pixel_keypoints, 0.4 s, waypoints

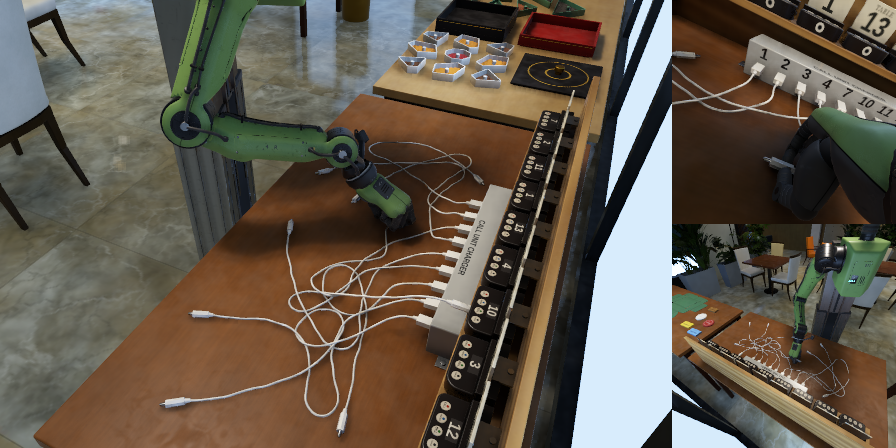R 122 1 1135, 8 64 76, 86 33 -37, 0, tips 17 36 105, 19 55 107, 6 45 63, -10 43 56. Base. Camera 1536, 1 -76 -65

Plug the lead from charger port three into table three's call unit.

R557402446554466448563470447t502517490i503484490m500500500r500499501
